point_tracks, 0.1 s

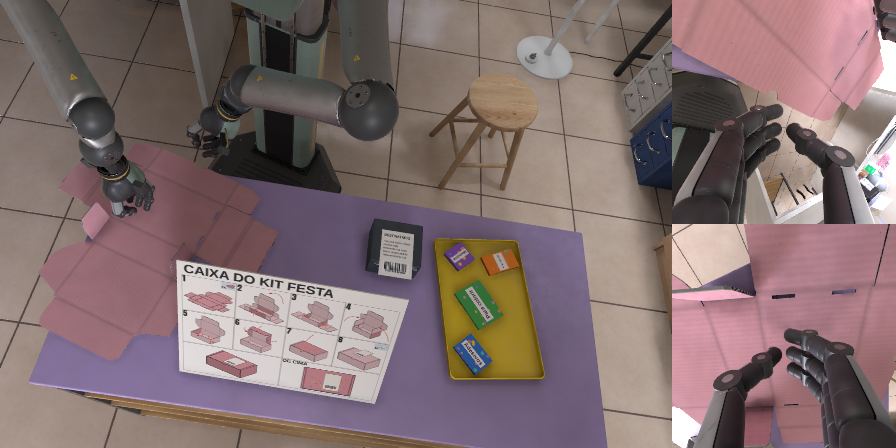R -468 -43 1116, -10 45 89, 40 -80 45, 4, tips 0 -12 145, 23 9 146, 0 10 147, -23 9 146. L -329 -198 1186, -57 37 73, -82 -16 -56, 4, tips 0 12 145, 23 -10 147, 0 -10 146, -23 -10 147. Base. Camera 1899, 10 -44 -89
0: (118.6, 177.0, 1.009)
1: (131.0, 208.5, 1.111)
2: (137.0, 200.5, 1.121)
3: (0.000, -0.012, 0.145)
4: (0.023, 0.009, 0.146)
5: (0.000, 0.010, 0.147)
6: (-0.023, 0.009, 0.146)
10: (221.1, 117.0, 1.099)
11: (197.0, 141.7, 1.180)
12: (206.6, 144.2, 1.193)
13: (0.000, 0.012, 0.145)
14: (0.023, -0.010, 0.147)
15: (0.000, -0.010, 0.146)
16: (-0.023, -0.010, 0.147)
base: (0.000, 0.000, 0.000)

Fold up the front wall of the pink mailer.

0: (121.2, 182.3, 1.029)
1: (133.2, 212.8, 1.130)
2: (139.1, 204.9, 1.141)
3: (0.000, -0.011, 0.145)
4: (0.023, 0.009, 0.145)
5: (0.000, 0.010, 0.146)
6: (-0.023, 0.010, 0.146)
10: (208.9, 114.2, 1.129)
11: (186.9, 138.0, 1.212)
12: (196.2, 140.3, 1.225)
